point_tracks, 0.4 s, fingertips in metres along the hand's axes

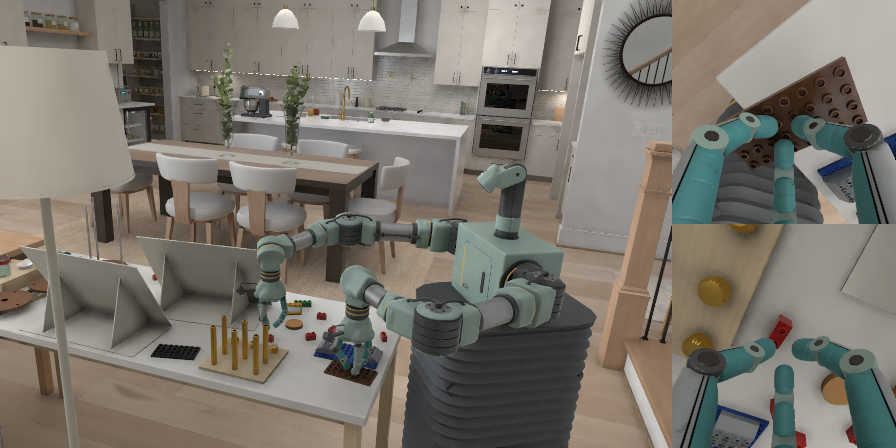R -206 308 1606, -5 96 29, 33 -26 91, 18, tips 0 -17 147, 14 8 146, -15 9 147. L 46 371 1340, -5 95 30, -92 -16 36, 15, tips 0 16 145, 13 -7 145, -13 -7 145. Base. Camera 833, 5 -95 -29
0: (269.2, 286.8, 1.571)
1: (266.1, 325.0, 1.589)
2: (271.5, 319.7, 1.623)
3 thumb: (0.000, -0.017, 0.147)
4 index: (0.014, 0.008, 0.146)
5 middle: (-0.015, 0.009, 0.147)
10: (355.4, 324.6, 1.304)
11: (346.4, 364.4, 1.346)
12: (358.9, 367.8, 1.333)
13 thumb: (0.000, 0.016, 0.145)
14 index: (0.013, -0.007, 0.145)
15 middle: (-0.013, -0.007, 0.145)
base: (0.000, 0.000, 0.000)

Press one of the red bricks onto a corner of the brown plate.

0: (269.0, 293.5, 1.577)
1: (265.9, 331.4, 1.595)
2: (271.3, 326.0, 1.629)
5 middle: (-0.014, 0.008, 0.146)
10: (355.3, 324.6, 1.304)
11: (348.9, 365.1, 1.343)
12: (356.2, 367.1, 1.336)
13 thumb: (0.000, 0.012, 0.143)
14 index: (0.007, -0.004, 0.142)
15 middle: (-0.007, -0.004, 0.142)
